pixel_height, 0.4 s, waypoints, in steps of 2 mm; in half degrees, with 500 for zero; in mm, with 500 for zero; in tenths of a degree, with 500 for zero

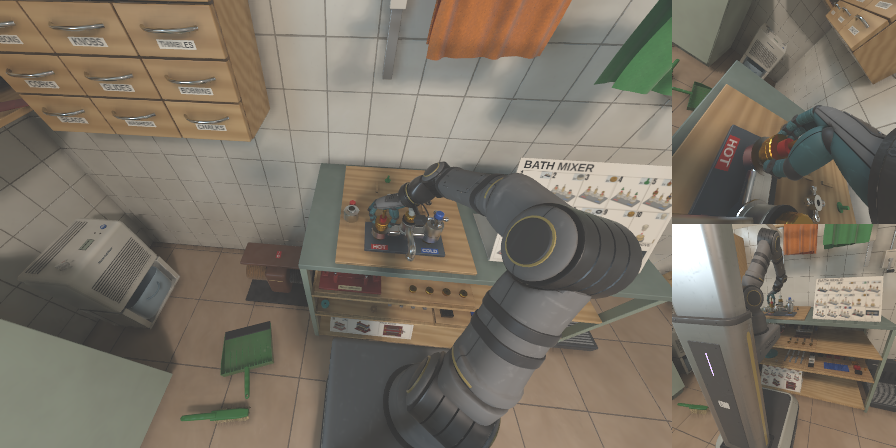R 134 551 461, 1 100 0, -90 0 44, 34, tips 13 15 105, 18 61 105, 3 62 105. Base. Camera 1405, 0 77 63, 100 0 0

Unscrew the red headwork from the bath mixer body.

R382221428499390500485t500528492i499482495m501490496 B500500500
